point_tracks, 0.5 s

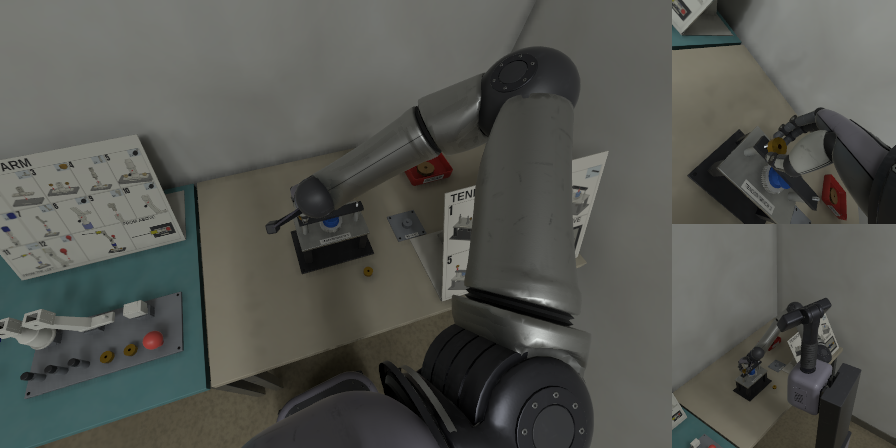R -75 -22 669, 0 54 84, -33 -79 51, 18, tips 13 25 104, 20 55 105, 5 55 105, -8 36 47. Base. Head -24 57. Camera 744, 0 -54 -84
0: (296.5, 178.0, 0.568)
1: (304.6, 219.9, 0.659)
2: (300.0, 207.0, 0.679)
3: (0.013, 0.025, 0.104)
4: (0.020, 0.055, 0.105)
5: (0.005, 0.055, 0.105)
6: (-0.008, 0.036, 0.047)
base: (0.000, 0.000, 0.000)
head: (-0.419, 1.002)

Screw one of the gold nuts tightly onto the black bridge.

0: (295.8, 176.4, 0.580)
1: (302.9, 215.2, 0.675)
2: (300.2, 207.5, 0.687)
3: (0.014, 0.038, 0.099)
4: (0.019, 0.049, 0.103)
5: (0.005, 0.048, 0.102)
head: (-0.419, 0.999)
